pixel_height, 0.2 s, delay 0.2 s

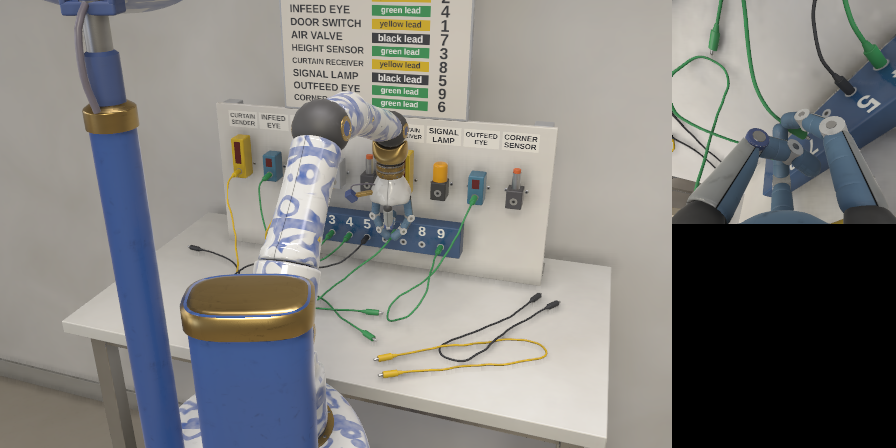R 106 655 1379, 2 100 6, 22 -6 97, 13, tips 0 28 99, 7 1 141, -8 -1 141. Base. Camera 781, -1 41 91, 100 2 0

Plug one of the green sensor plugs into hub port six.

R386237118500500500498t500500500i486498492m514500492 B500500500
